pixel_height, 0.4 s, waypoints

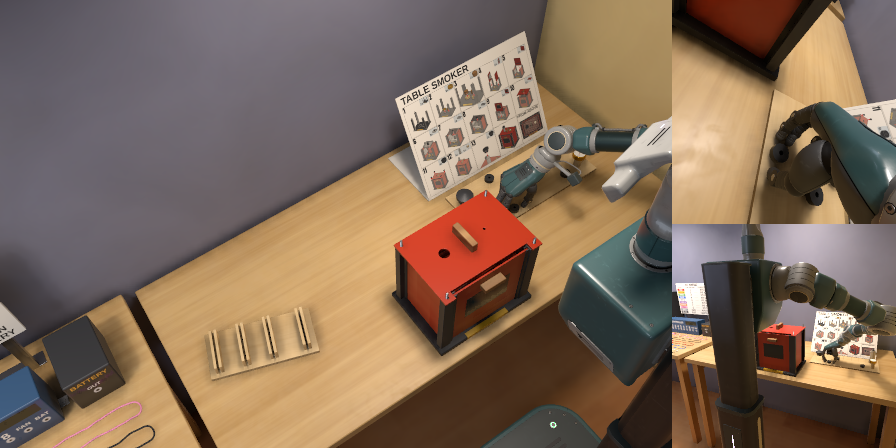R 342 1452 1082, -1 100 0, -95 -1 -32, 37, tips 15 21 124, 24 72 125, 7 73 125, -10 40 66, -22 39 60. Base. Camera 1477, -7 81 59, 100 9 0

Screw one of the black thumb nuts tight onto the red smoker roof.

R514205026500500500494t500505500i499494500m500494500r500500500l500500500 B500500500
